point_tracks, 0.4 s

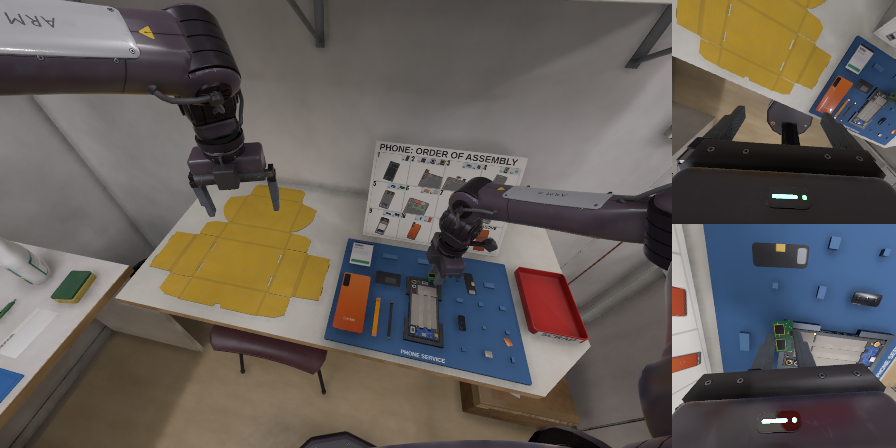R 277 141 758, 0 67 74, 1 74 -67, 27. L -176 -34 525, 0 68 74, 99 -10 9, 110. Base. Camera 703, 0 -67 -74
0: (448.8, 247.6, 0.669)
1: (433.5, 266.9, 0.774)
2: (437.9, 281.7, 0.742)
10: (224.1, 150.3, 0.437)
11: (277.1, 202.0, 0.531)
12: (207.5, 208.3, 0.519)
base: (0.000, 0.000, 0.000)

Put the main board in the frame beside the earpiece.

0: (438.5, 261.1, 0.658)
1: (426.1, 279.1, 0.762)
2: (426.3, 293.8, 0.732)
10: (223.8, 150.2, 0.437)
11: (276.9, 201.9, 0.532)
12: (207.3, 208.2, 0.520)
